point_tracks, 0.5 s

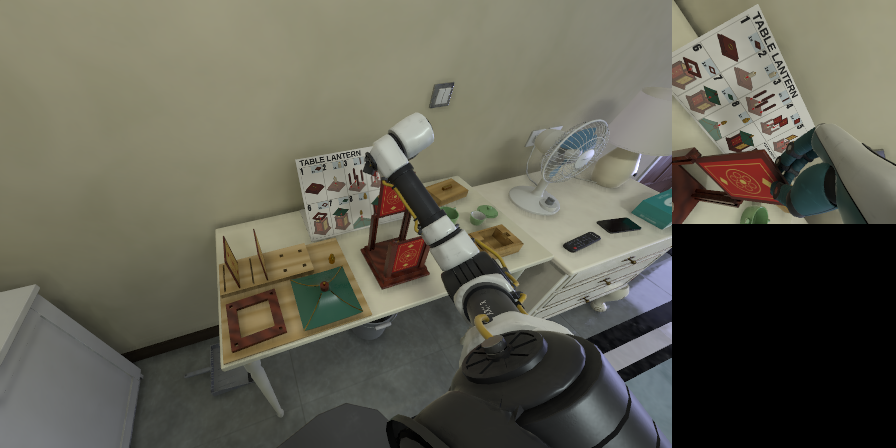R 175 -132 773, 39 54 75, -40 -63 66, 0, tips 15 38 124, 24 53 125, 6 52 125, -10 41 57, -21 38 53. Base. Head -34 43. Camera 752, 0 -73 -69
0: (386.3, 144.2, 0.683)
1: (398.8, 178.0, 0.766)
2: (394.9, 174.3, 0.780)
3: (0.015, 0.038, 0.124)
4: (0.024, 0.053, 0.125)
5: (0.006, 0.052, 0.125)
6: (-0.010, 0.041, 0.057)
7: (-0.021, 0.038, 0.053)
base: (0.000, 0.000, 0.000)
head: (-0.602, 0.754)

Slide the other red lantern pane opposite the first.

0: (384.3, 159.2, 0.712)
1: (396.6, 190.3, 0.795)
2: (392.9, 186.5, 0.808)
3: (0.016, 0.051, 0.120)
4: (0.022, 0.047, 0.123)
5: (0.005, 0.044, 0.122)
7: (-0.020, 0.038, 0.054)
